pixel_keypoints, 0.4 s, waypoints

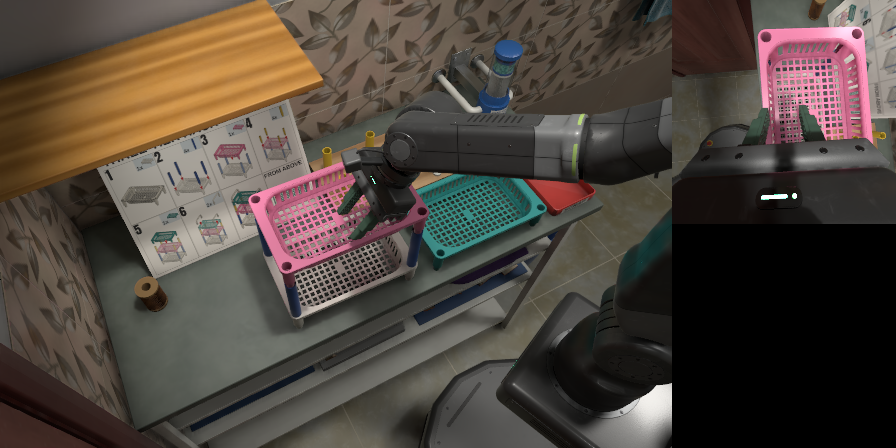R 26 -6 863, -45 58 68, -42 -81 41, 40. Camera 1000, -2 -55 -83

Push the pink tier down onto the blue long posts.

R518392528501475545496461527
